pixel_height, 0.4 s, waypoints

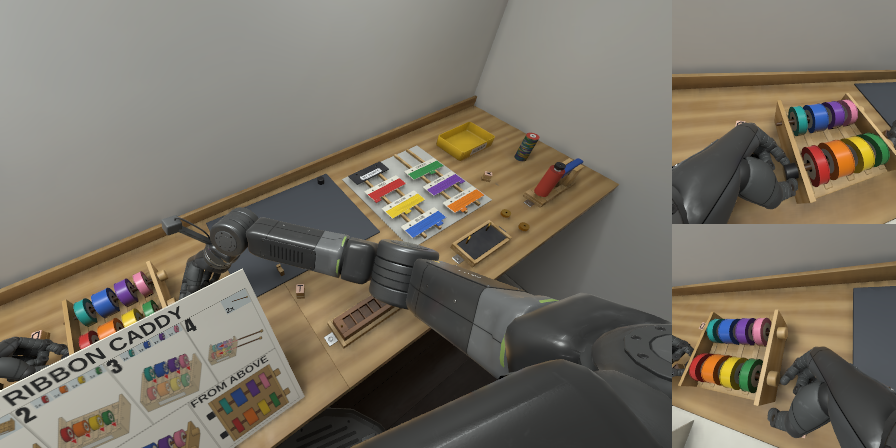R -317 597 285, -39 62 -69, -48 50 72, 22, tips 15 21 125, 15 72 126, 6 44 74, -10 40 66, -21 39 59. L -513 609 175, 64 74 21, 56 -26 -79, 8, tips 15 -29 125, 16 -61 126, 7 -43 74, -10 -40 66, -21 -39 59. Base. Head -20 50. Camera 668, 0 77 64, 100 0 0

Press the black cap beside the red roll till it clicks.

R183301070500500500499t500500499i500500500m500500500r500500500l500500500 L060359058500500500492t502483495i502515495m500500495r500500495l501499496 B500500500
